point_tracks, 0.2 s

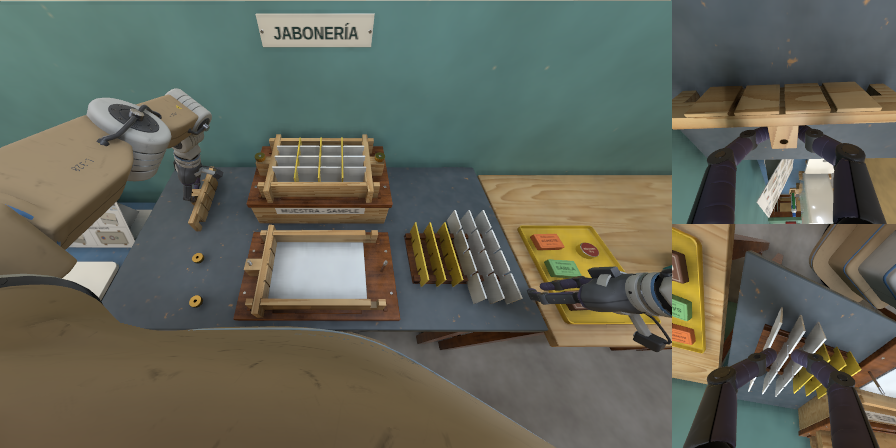R 432 138 470, -11 24 96, -94 29 -18, 16, tips 0 -16 146, 0 16 147. L -463 -99 731, -38 51 77, 4 84 -54, 25, tips 0 21 146, 0 -21 146. Base. Head 15 57. Camera 603, 0 -54 -84
0: (616.3, 291.5, 0.355)
1: (547.1, 285.6, 0.474)
2: (534.0, 291.5, 0.467)
3: (0.000, -0.016, 0.146)
4: (0.000, 0.016, 0.147)
10: (188.6, 166.8, 0.638)
11: (191.0, 198.1, 0.719)
12: (195.2, 187.6, 0.743)
13: (0.000, 0.021, 0.146)
14: (0.000, -0.021, 0.146)
base: (0.000, 0.000, 0.000)
head: (0.261, 0.995)

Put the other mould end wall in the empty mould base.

0: (616.1, 291.5, 0.355)
1: (546.9, 285.5, 0.474)
2: (533.9, 291.3, 0.467)
10: (188.6, 166.8, 0.638)
11: (191.8, 196.1, 0.723)
12: (194.4, 189.4, 0.738)
13: (0.000, -0.006, 0.132)
14: (0.000, 0.017, 0.125)
